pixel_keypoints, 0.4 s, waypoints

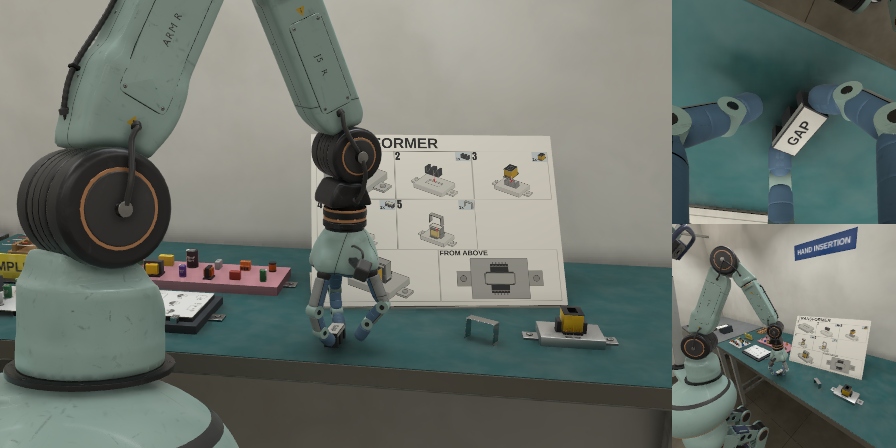R 10 149 1040, -2 97 24, -96 -8 26, 40, tips 0 -25 144, 27 12 146, -27 12 146. Base. Camera 412, 1 -97 -23

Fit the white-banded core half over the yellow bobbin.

R507509494528637494484630495t500496502i498504501m502505501
